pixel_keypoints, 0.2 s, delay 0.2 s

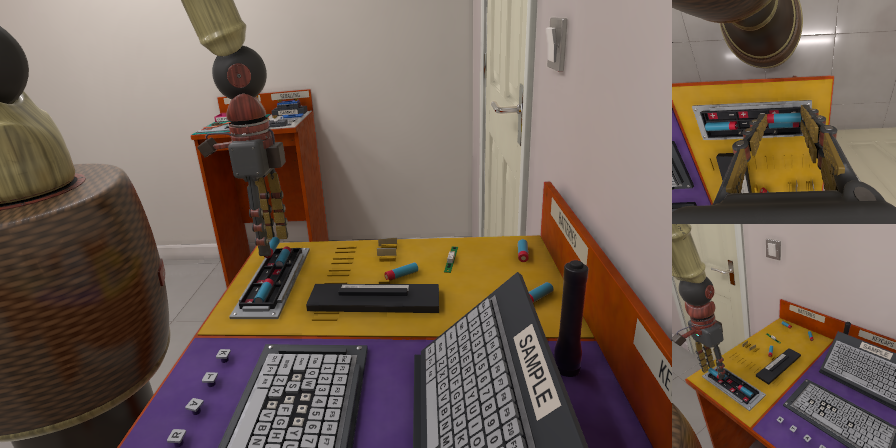R -118 22 857, 11 91 39, 16 -40 90, 55. Camera 394, -11 -92 -39

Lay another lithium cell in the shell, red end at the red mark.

R423435509428548500442515515
